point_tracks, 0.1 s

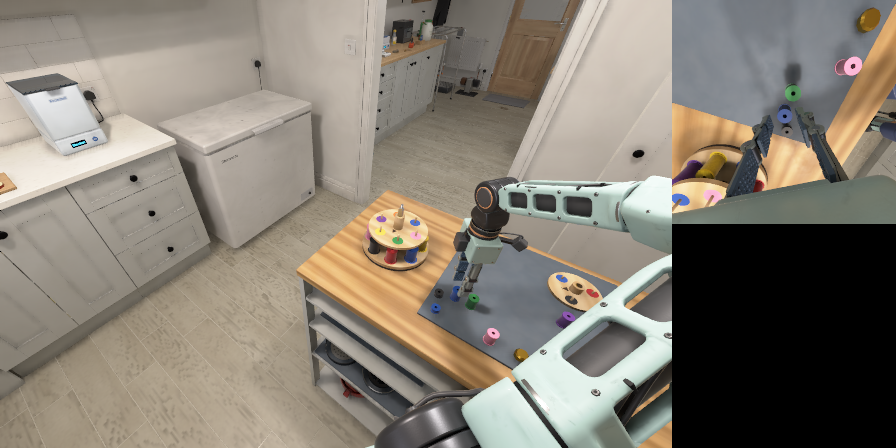R 333 154 781, 1 76 65, -6 65 -76, 42. Base. Camera 1582, 0 -76 -65
0: (474.1, 249.3, 0.704)
1: (457.8, 272.1, 0.805)
2: (463.9, 290.8, 0.758)
base: (0.000, 0.000, 0.000)

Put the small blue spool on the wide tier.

0: (470.9, 255.5, 0.716)
1: (455.3, 277.2, 0.817)
2: (461.2, 295.9, 0.770)
